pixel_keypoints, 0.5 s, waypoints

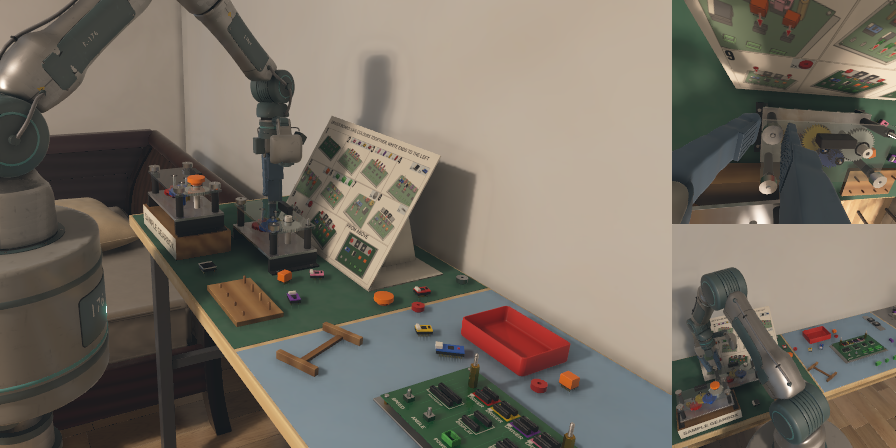R -143 -66 1483, 0 98 22, 33 21 -92, 30. Base. Camera 1363, 5 -94 -35

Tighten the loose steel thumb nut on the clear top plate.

R437379502436454497440458505 B500500500
